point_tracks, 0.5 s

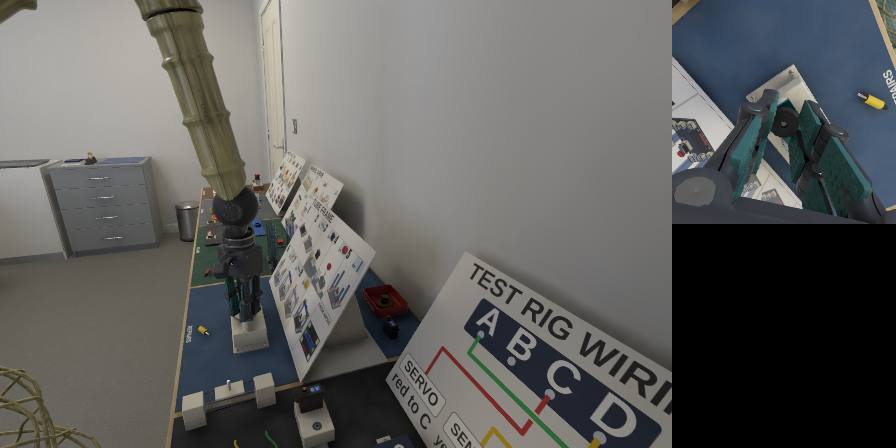R -200 181 734, -2 94 34, -85 -19 48, 22. Camera 520, 1 -94 -34
0: (239.5, 256.0, 0.693)
1: (251.0, 308.5, 0.724)
2: (237.2, 302.5, 0.744)

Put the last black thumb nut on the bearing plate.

0: (239.9, 258.7, 0.693)
1: (253.3, 312.3, 0.719)
2: (236.0, 304.5, 0.746)
